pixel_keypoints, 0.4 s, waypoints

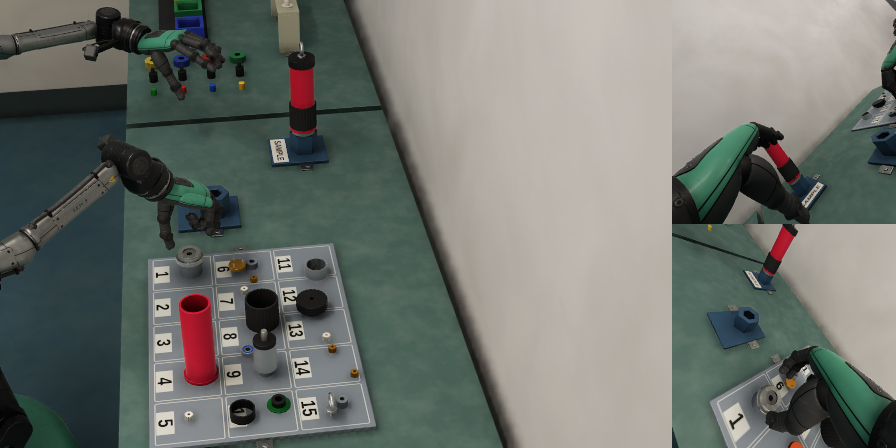R -250 17 1900, 0 82 58, 79 -35 50, 57, tips 15 11 125, 24 82 125, 6 83 125, -10 40 66, -21 39 59. L -274 -281 2192, 64 76 14, -63 41 67, 96, tips 15 12 123, 21 -106 124, 4 -106 125, -12 -107 122, -28 -104 102. Base. Camera 1184, 0 -82 -58

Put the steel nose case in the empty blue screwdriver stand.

R347431502332532501373506502t500500500i500500500m500500500r500500500l500500500 L320213500345306500377263500 B500499500
